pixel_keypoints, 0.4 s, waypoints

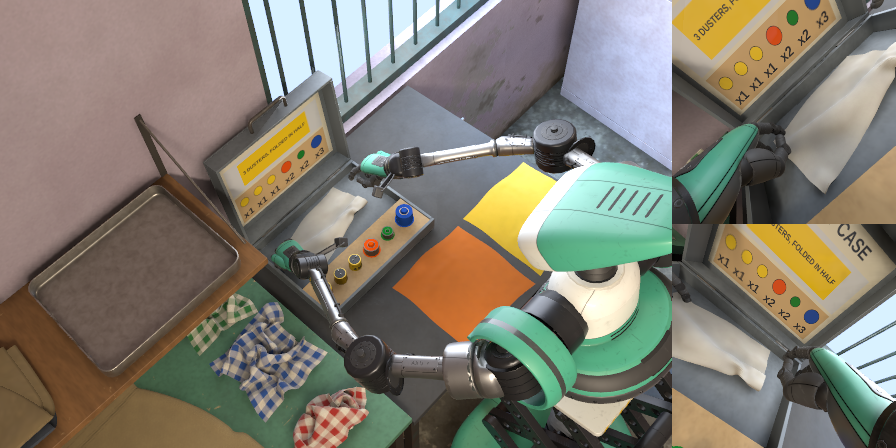R 96 -97 2062, 4 49 87, -76 -56 35, 0, tips 32 78 94, 28 110 122, 6 40 64, -10 38 59, -22 37 54. L -102 107 2037, 3 47 88, 59 70 -39, 0, tips 33 -78 94, 30 -110 121, 6 -40 64, -10 -37 58, -22 -37 54. Base. Camera 1751, -10 -55 -83

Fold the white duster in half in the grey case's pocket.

R535405500539446500533440500t500500500i500500500m500500500r500500500l500500501 L455534503461570501456561502t500500500i494513503m500500500r500500500l500500500
